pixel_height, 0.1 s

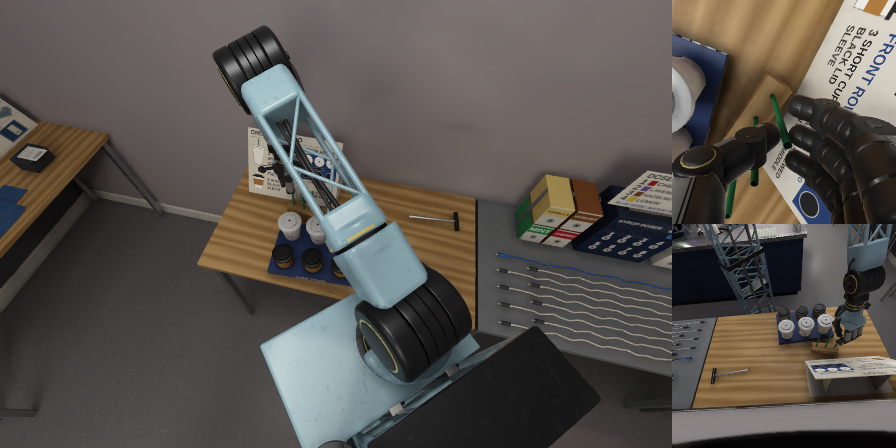R -185 989 817, -2 99 15, -16 -15 97, 7, tips 0 -15 176, 30 11 178, 0 15 178, -30 13 178. Base. Camera 1176, 0 84 54, 100 0 0

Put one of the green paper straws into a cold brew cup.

R290184187500500500494t500502500i500496500m500499500r500496500 B500500500
